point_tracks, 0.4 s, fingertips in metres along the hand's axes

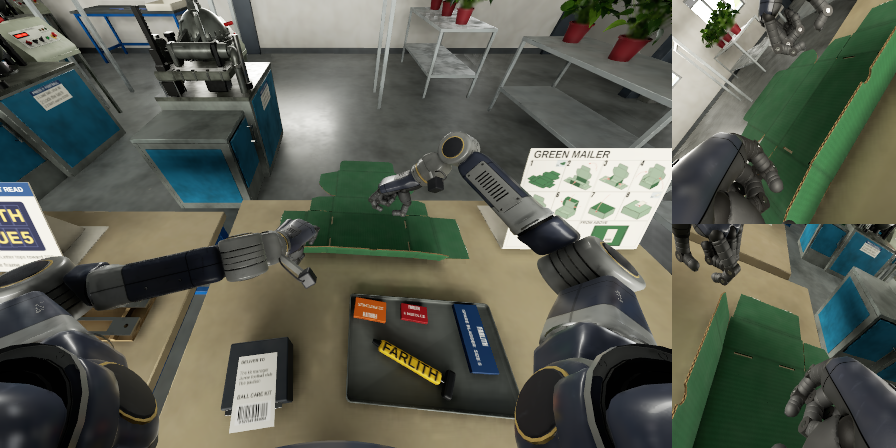R 145 -30 640, -4 74 67, -92 -29 26, 14, tips 18 26 106, 17 67 108, 6 43 74, -10 40 66, -21 39 59. L -78 67 589, 1 46 89, -50 77 -40, 15, tips 17 -26 107, 17 -68 108, 6 -43 74, -10 -40 66, -21 -39 59. Base. Head 0 50. Camera 1377, 0 -64 -77
0: (395.1, 175.4, 0.559)
1: (391.6, 214.0, 0.636)
2: (379.9, 210.7, 0.645)
3 thumb: (0.018, 0.026, 0.106)
4 index: (0.017, 0.067, 0.108)
5 middle: (0.006, 0.043, 0.074)
6 ring: (-0.010, 0.040, 0.066)
7 little: (-0.021, 0.039, 0.059)
10: (298.5, 228.5, 0.483)
11: (301.8, 254.0, 0.582)
12: (309.1, 243.3, 0.596)
13 thumb: (0.017, -0.026, 0.107)
14 index: (0.017, -0.068, 0.108)
15 middle: (0.006, -0.043, 0.074)
16 ring: (-0.010, -0.040, 0.066)
17 little: (-0.021, -0.039, 0.059)
base: (0.000, 0.000, 0.000)
head: (0.001, 0.872)

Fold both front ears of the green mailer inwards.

0: (429.7, 196.9, 0.524)
1: (418.7, 231.6, 0.610)
2: (407.6, 225.1, 0.623)
3 thumb: (0.017, 0.026, 0.106)
10: (298.2, 229.1, 0.483)
11: (301.2, 254.5, 0.582)
12: (308.6, 243.9, 0.596)
14 index: (0.017, -0.067, 0.108)
15 middle: (0.006, -0.044, 0.074)
